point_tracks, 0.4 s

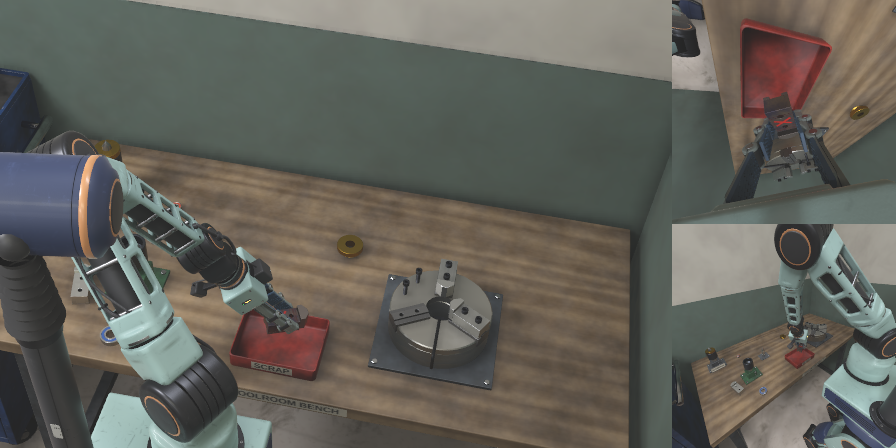R -96 171 1890, 47 47 75, -26 -74 62, 34. Base. Camera 1592, 3 -69 -72
0: (249.7, 287.5, 1.800)
1: (287.2, 325.5, 1.873)
2: (280.6, 302.9, 1.907)
base: (0.000, 0.000, 0.000)

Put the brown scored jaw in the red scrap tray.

0: (233.6, 299.2, 1.824)
1: (275.0, 328.3, 1.900)
2: (272.8, 320.2, 1.914)
